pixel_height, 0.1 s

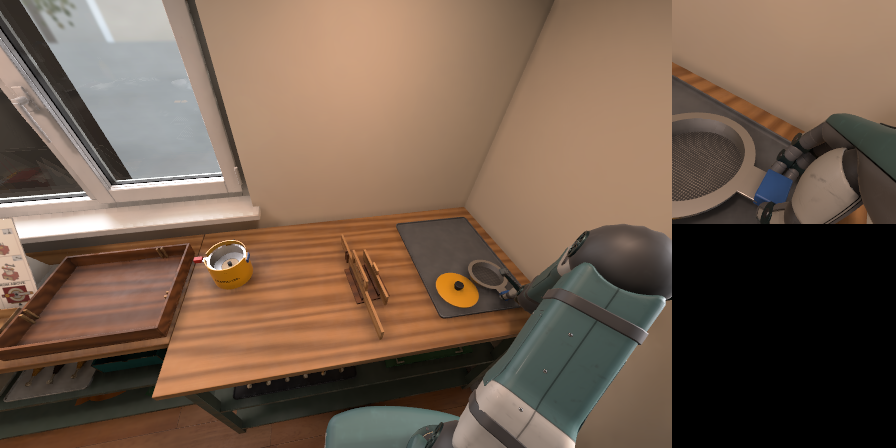R 577 730 457, -11 91 40, 96 0 27, 26, tips 15 25 124, 23 67 125, 6 67 125. Base. Head 4 42. Camera 769, 0 67 74, 100 0 0

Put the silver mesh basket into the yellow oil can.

R509294043500500500485t502525492i499486496m499487495 B500500500
